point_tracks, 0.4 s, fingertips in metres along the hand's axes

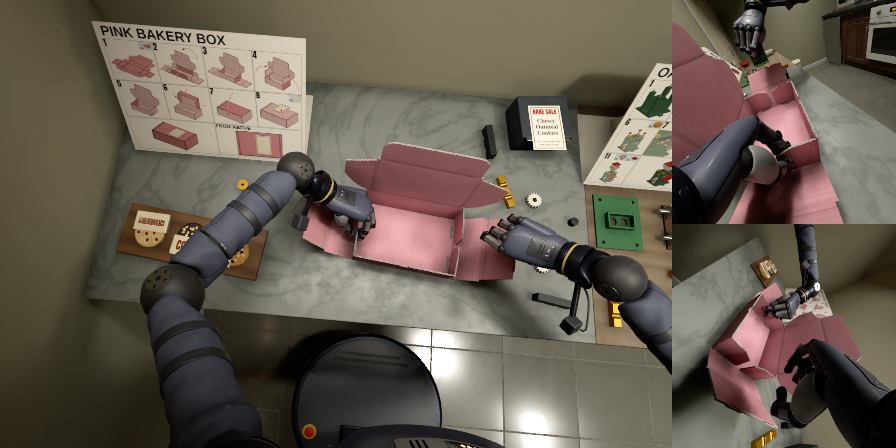R 330 29 829, -5 -19 98, -94 -31 -11, 11, tips 18 28 107, 18 66 107, 6 44 74, -10 40 66, -21 39 60. L 47 21 927, 11 55 83, -99 -2 15, 0, tips 16 -40 124, 24 -52 125, 6 -53 126, -10 -43 56, -21 -42 51. Base. Camera 947, 1 -26 -97
0: (529.8, 253.5, 0.711)
1: (506.5, 240.0, 0.831)
2: (492.4, 235.2, 0.827)
3 thumb: (0.018, 0.028, 0.107)
4 index: (0.018, 0.066, 0.107)
5 middle: (0.006, 0.044, 0.074)
6 ring: (-0.010, 0.040, 0.066)
7 little: (-0.021, 0.039, 0.060)
10: (351.8, 200.3, 0.827)
11: (351.5, 232.2, 0.928)
12: (360.4, 232.4, 0.925)
13 thumb: (0.016, -0.040, 0.124)
14 index: (0.024, -0.052, 0.125)
15 middle: (0.006, -0.053, 0.126)
16 ring: (-0.010, -0.043, 0.056)
17 little: (-0.021, -0.042, 0.051)
base: (0.000, 0.000, 0.000)

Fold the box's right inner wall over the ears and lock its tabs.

0: (573.5, 247.2, 0.709)
1: (540.6, 250.6, 0.830)
2: (526.2, 246.3, 0.827)
4 index: (0.017, 0.066, 0.107)
7 little: (-0.022, 0.039, 0.060)
10: (351.3, 200.7, 0.837)
11: (350.6, 232.8, 0.937)
12: (359.4, 233.0, 0.934)
13 thumb: (0.015, -0.056, 0.117)
14 index: (0.021, -0.043, 0.121)
15 middle: (0.005, -0.042, 0.120)
17 little: (-0.022, -0.042, 0.051)
